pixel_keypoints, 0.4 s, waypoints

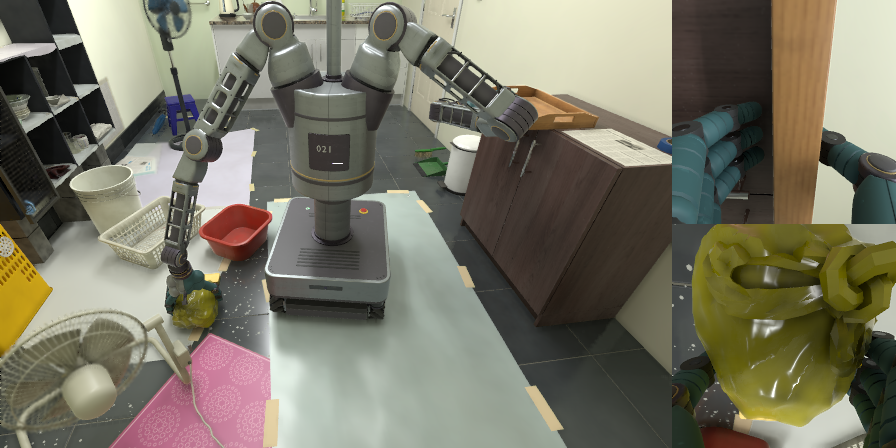R -653 359 1601, -5 68 74, -97 14 -20, 170, tips 0 -103 232, 37 97 234, 0 95 234, -37 92 235. L 783 -502 1518, 99 -6 15, 4 -82 -58, 61, tips 0 46 232, 37 -43 235, 0 -43 234, -37 -43 234. Camera 1287, 1 -81 -59

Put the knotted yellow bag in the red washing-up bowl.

R354592500378609498342618502t500522503i500482502m500484502r500486501 L650329499678313496670345502t500509500i500491500m500491500r500491500
